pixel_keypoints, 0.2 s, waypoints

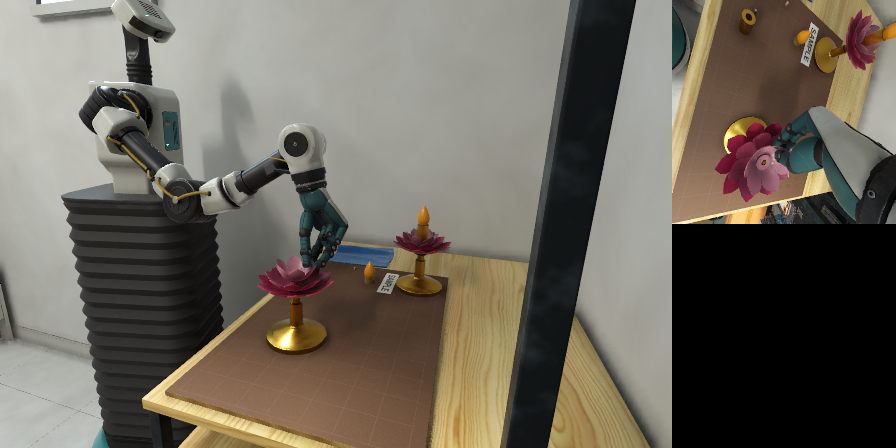R -48 73 706, -21 93 -30, 64 36 68, 0, tips 14 38 124, 24 52 126, 6 51 126, -10 43 56, -22 42 51. Base. Camera 407, 1 -97 -26

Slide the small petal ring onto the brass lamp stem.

R488469500469553497479559502t500496500i500505500m500504500r500500500l501500500 B500500500
